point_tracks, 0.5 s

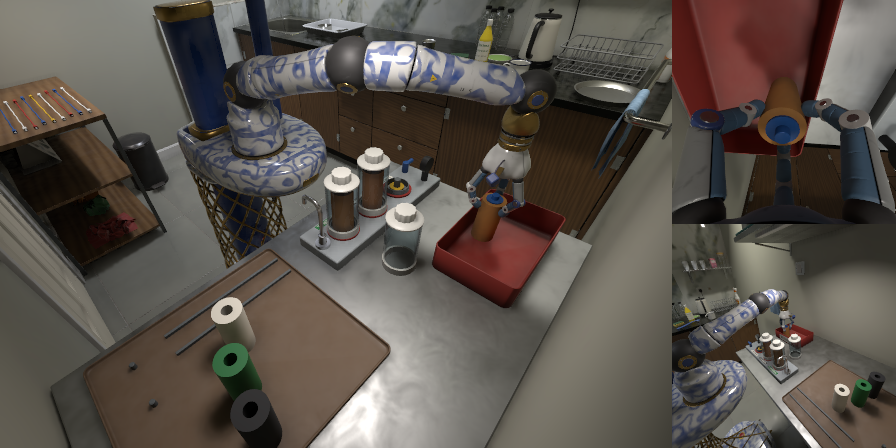R 358 -47 746, 5 74 67, -37 -61 70, 47, tips 0 -32 146, 26 15 146, -27 15 146. Base. Camera 582, -4 -74 -67
0: (507.7, 156.3, 0.666)
1: (502.2, 210.8, 0.723)
2: (481.6, 194.2, 0.770)
3: (0.000, -0.032, 0.146)
4: (0.026, 0.015, 0.146)
5: (-0.027, 0.015, 0.146)
base: (0.000, 0.000, 0.000)

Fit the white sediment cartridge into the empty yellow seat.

0: (511.4, 128.6, 0.617)
1: (506.6, 192.0, 0.668)
2: (481.0, 170.7, 0.727)
3: (0.000, -0.040, 0.147)
4: (0.035, 0.020, 0.146)
5: (-0.035, 0.020, 0.146)
